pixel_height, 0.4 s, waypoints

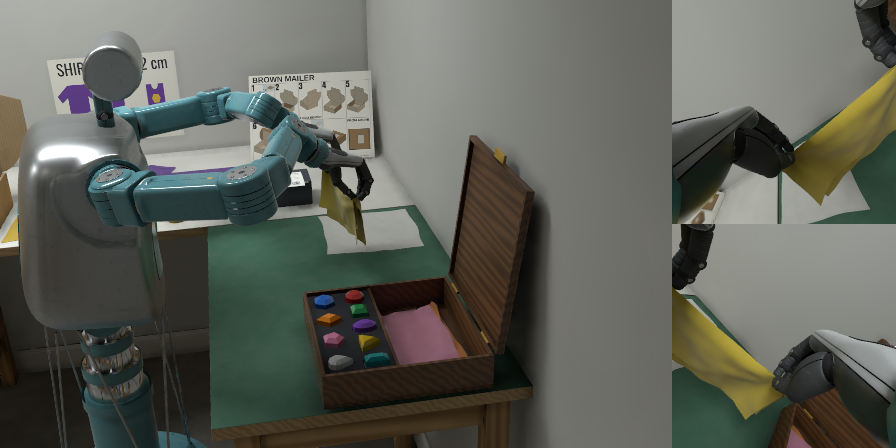R 12 674 1661, 22 97 8, 92 -24 31, 0, tips 16 42 122, 21 56 125, 4 55 124. L -50 672 1844, 22 97 8, -92 24 -31, 0, tips 16 -44 122, 20 -57 124, 4 -55 123. Base. Camera 899, -2 41 91, 100 5 0

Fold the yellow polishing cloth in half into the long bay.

R359194228500500500500t501511496i499491497m500496498 L331167229500499499500t501488495i500509497m500502499 B500500500
